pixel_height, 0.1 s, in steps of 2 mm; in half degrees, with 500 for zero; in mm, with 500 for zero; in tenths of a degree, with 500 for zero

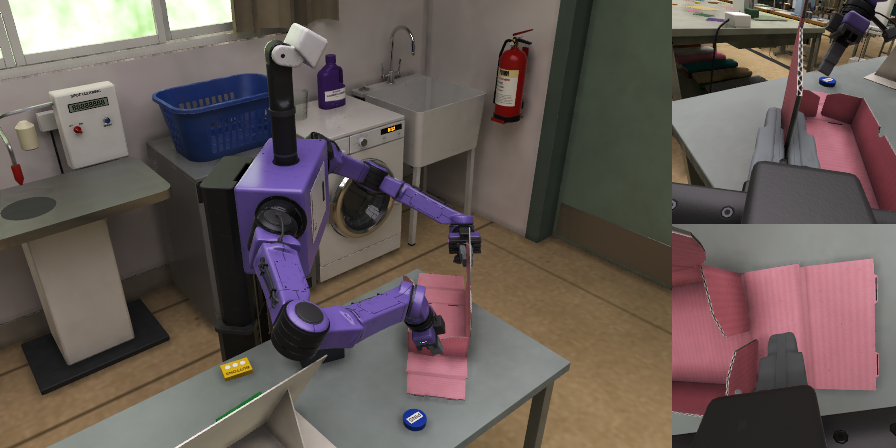R 225 992 1129, 39 89 23, -9 28 -95, 0. L 360 942 1450, -10 3 -99, -99 6 10, 6. Base. Camera 1889, -1 49 87, 100 3 0

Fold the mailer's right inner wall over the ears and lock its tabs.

R436368441533494513500 L468260472494501502498 B500500500
